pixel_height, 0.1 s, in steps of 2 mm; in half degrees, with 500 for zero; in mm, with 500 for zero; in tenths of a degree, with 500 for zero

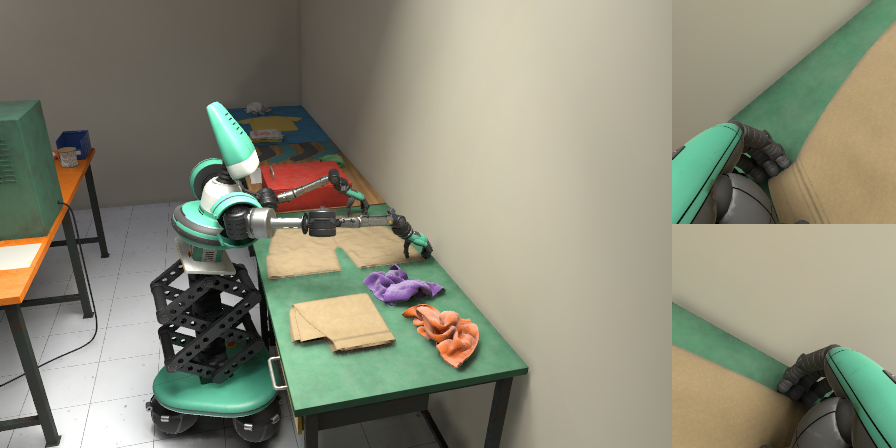R 332 1023 1861, 1 98 19, 97 -6 24, 52, tips 15 13 124, 21 80 125, 4 80 125, -12 81 122, -27 83 109. L 111 1023 2243, 2 100 1, -97 2 -24, 52, tips 15 -13 124, 21 -80 125, 4 -80 125, -12 -81 122, -27 -83 109. Base. Camera 1841, 0 43 90, 100 -1 0

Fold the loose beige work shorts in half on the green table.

R414254408500500500501t500500500i500501500m500500500r500500500 L356214408500500500499t500500500i500500499m500500500r500500500 B500500500
